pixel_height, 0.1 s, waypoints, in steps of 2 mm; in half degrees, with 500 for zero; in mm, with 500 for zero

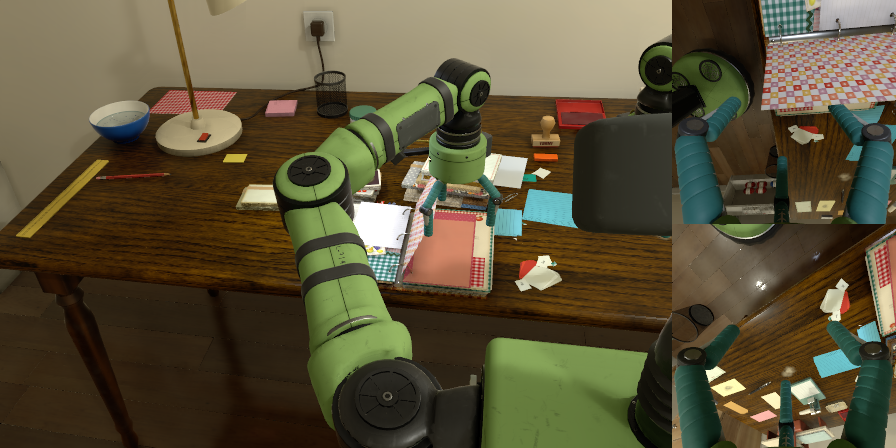R 395 555 753, 0 100 0, -98 0 21, 102. L 146 601 828, -1 100 1, -18 -1 98, 102. Camera 1490, -4 58 81, 100 7 0

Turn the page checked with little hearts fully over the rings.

R635213468500500500501 L443216446499516498500
